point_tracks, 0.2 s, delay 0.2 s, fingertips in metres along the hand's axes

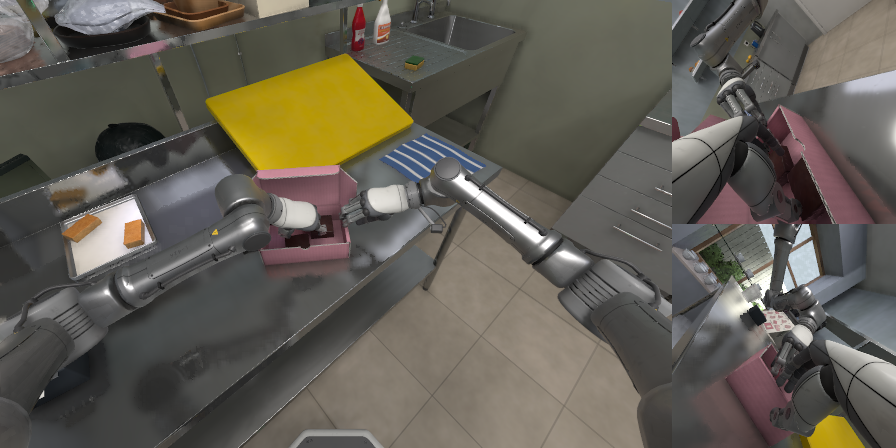R 45 -7 750, -58 34 74, -81 -9 -59, 30, tips 15 28 134, 26 73 135, 7 73 136, -10 44 71. L -81 26 747, -5 34 94, -99 12 -9, 44, tips 12 -10 134, 16 -93 135, 7 -47 79, -11 -43 71. Base. Head 0 49. Camera 1479, 0 -66 -75
0: (385.6, 201.6, 0.661)
1: (359.8, 221.1, 0.764)
2: (344.9, 219.3, 0.735)
3 thumb: (0.015, 0.028, 0.134)
4 index: (0.026, 0.073, 0.135)
5 middle: (0.007, 0.073, 0.136)
6 ring: (-0.010, 0.044, 0.071)
10: (300.0, 216.2, 0.635)
11: (290.4, 234.9, 0.744)
12: (315.5, 231.8, 0.750)
13 thumb: (0.012, -0.010, 0.134)
14 index: (0.016, -0.093, 0.135)
15 middle: (0.007, -0.047, 0.079)
16 ring: (-0.011, -0.043, 0.071)
base: (0.000, 0.000, 0.000)
head: (0.001, 0.850)

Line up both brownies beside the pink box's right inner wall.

0: (385.2, 202.7, 0.663)
1: (359.7, 222.0, 0.767)
2: (345.2, 220.4, 0.739)
3 thumb: (0.014, 0.028, 0.134)
4 index: (0.025, 0.070, 0.135)
10: (292.3, 220.5, 0.643)
11: (283.7, 245.4, 0.744)
12: (308.9, 241.6, 0.752)
13 thumb: (0.012, -0.009, 0.134)
14 index: (0.016, -0.092, 0.135)
15 middle: (0.007, -0.047, 0.080)
head: (0.004, 0.850)
